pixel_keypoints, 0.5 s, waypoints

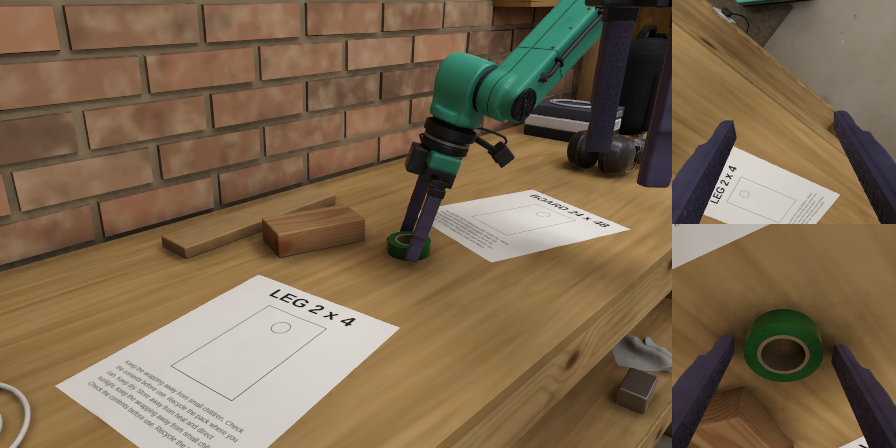R 107 22 786, -27 89 38, -4 38 -92, 80. L 212 -54 400, 0 92 38, -3 38 -92, 80. Camera 341, 0 -92 -38

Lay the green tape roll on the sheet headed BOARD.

R601408501571511479574536526 L823131499821419499759366500
